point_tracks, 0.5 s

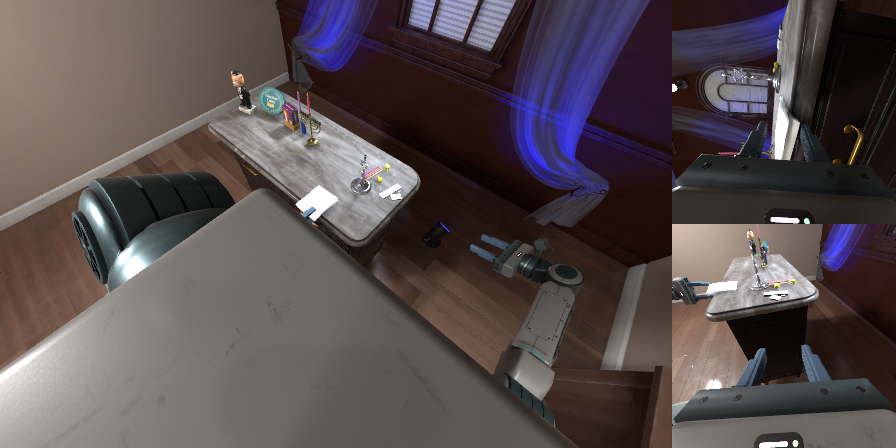R 469 63 745, -55 -40 74, 80 -52 31, 50. L -92 -36 888, 65 -59 49, -7 59 81, 47. Camera 1614, 0 -51 -86
0: (521.5, 261.8, 0.656)
1: (472.7, 248.5, 0.734)
2: (485.7, 236.7, 0.756)
10: (288.1, 232.6, 0.830)
11: (311.4, 219.0, 0.915)
12: (311.2, 208.3, 0.861)

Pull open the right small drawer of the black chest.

0: (521.5, 261.8, 0.656)
1: (472.6, 248.5, 0.734)
2: (485.7, 236.6, 0.755)
10: (288.0, 231.9, 0.825)
11: (311.3, 219.2, 0.916)
12: (311.1, 206.4, 0.851)
